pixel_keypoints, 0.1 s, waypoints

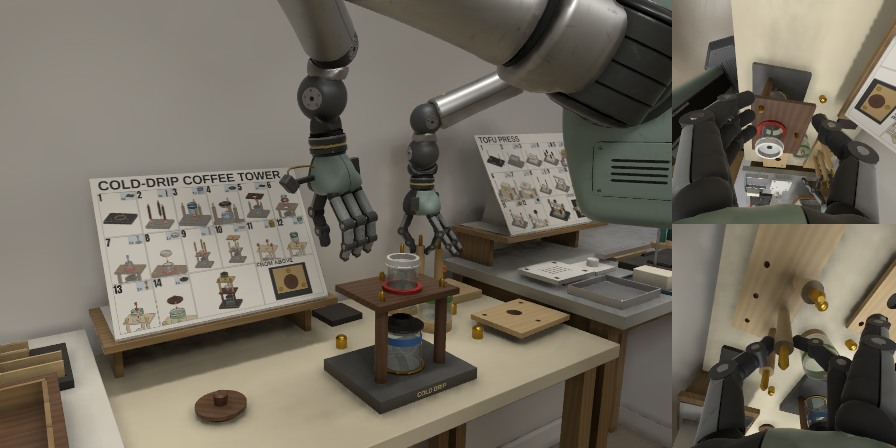R 210 59 1264, 1 98 20, 88 9 -47, 17, tips 0 -19 145, 23 92 138, 0 17 146, -23 92 138. L 6 29 839, 12 96 27, -60 -15 79, 66, tips 0 42 145, 23 -41 146, 0 -41 147, -23 -41 146. Base. Camera 466, -1 -98 -20

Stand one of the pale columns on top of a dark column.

R585438494580510491588511496t500505499i500497502m500491497r500497502 L443423450446525463474541452t500500500i500500500m500500500r500500500 B500499500
